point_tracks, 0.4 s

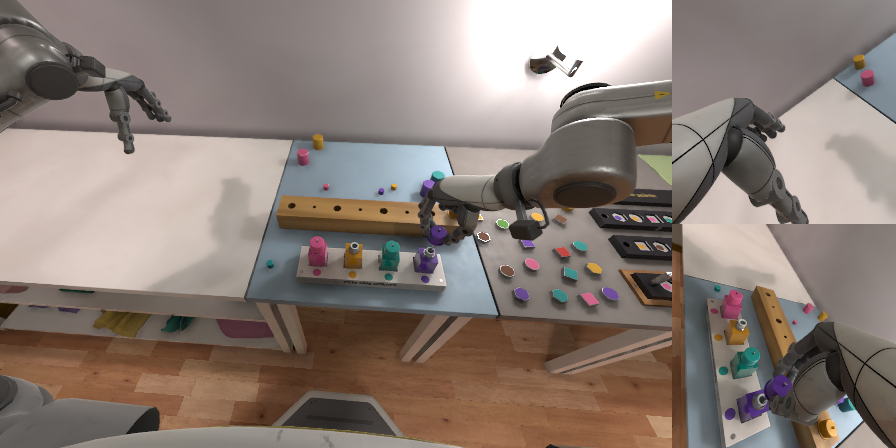R 192 15 497, 0 64 77, -68 -57 47, 21, tips 15 30 134, 25 67 136, 6 67 135, -11 46 61. L -397 -197 558, 0 64 77, -7 77 -64, 104, tips 9 10 133, 25 -112 135, 6 -113 135, -11 -113 131. Base. Camera 538, 0 -64 -77
0: (460.5, 182.7, 0.404)
1: (446.7, 237.5, 0.487)
2: (427.9, 224.8, 0.506)
3: (0.015, 0.030, 0.134)
4: (0.025, 0.067, 0.136)
5: (0.006, 0.067, 0.135)
6: (-0.011, 0.046, 0.061)
10: (109.8, 67.5, 0.466)
11: (130.3, 146.6, 0.519)
12: (161.4, 114.8, 0.598)
13: (0.009, 0.010, 0.133)
14: (0.025, -0.112, 0.135)
15: (0.006, -0.113, 0.135)
16: (-0.011, -0.113, 0.131)
base: (0.000, 0.000, 0.000)

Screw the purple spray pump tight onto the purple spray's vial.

0: (452.6, 200.8, 0.434)
1: (437.5, 247.0, 0.521)
2: (426.5, 239.2, 0.533)
3: (0.016, 0.051, 0.128)
4: (0.023, 0.055, 0.132)
5: (0.006, 0.059, 0.132)
